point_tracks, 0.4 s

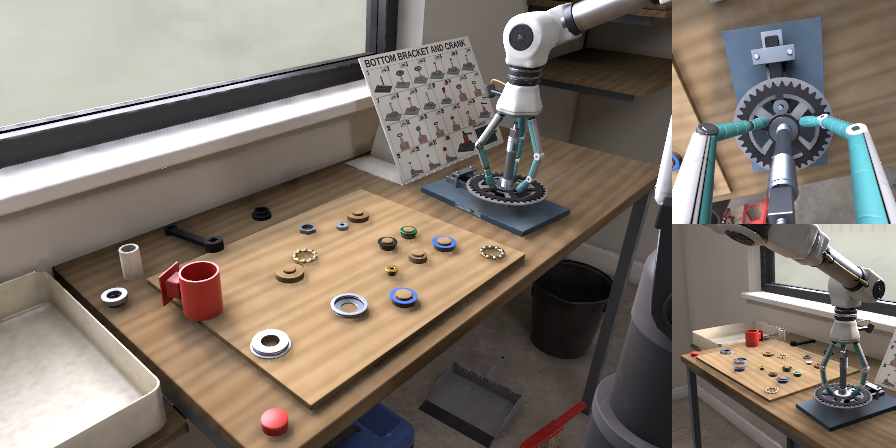R 354 -88 1196, -1 89 46, 100 0 2, 54, tips 0 -33 200, 29 16 199, -29 16 199. Base. Camera 532, 0 -89 -46
0: (515.5, 123.8, 1.141)
1: (489.1, 180.2, 1.195)
2: (524.7, 180.2, 1.197)
3: (0.000, -0.033, 0.200)
4: (0.029, 0.016, 0.199)
5: (-0.029, 0.016, 0.199)
base: (0.000, 0.000, 0.000)

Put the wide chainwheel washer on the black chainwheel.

0: (518.2, 105.9, 1.125)
1: (490.9, 163.9, 1.179)
2: (527.8, 163.9, 1.181)
3: (0.000, -0.032, 0.199)
4: (0.030, 0.018, 0.200)
5: (-0.029, 0.017, 0.199)
